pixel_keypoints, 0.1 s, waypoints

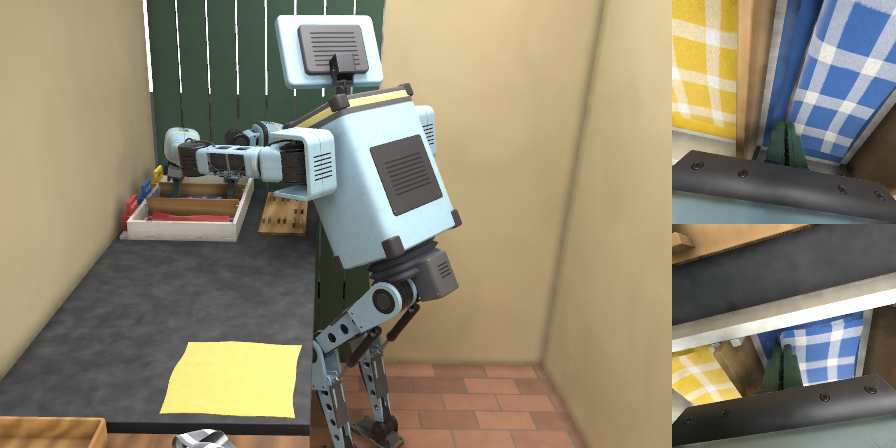R -370 -88 2220, -17 92 35, 2 36 -93, 2. L -559 -95 2219, -18 90 39, 1 40 -92, 2. Base. Camera 1569, 3 -93 -36

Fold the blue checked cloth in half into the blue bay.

R398412500394458503393463497 L342410499338461496341455502 B500500500
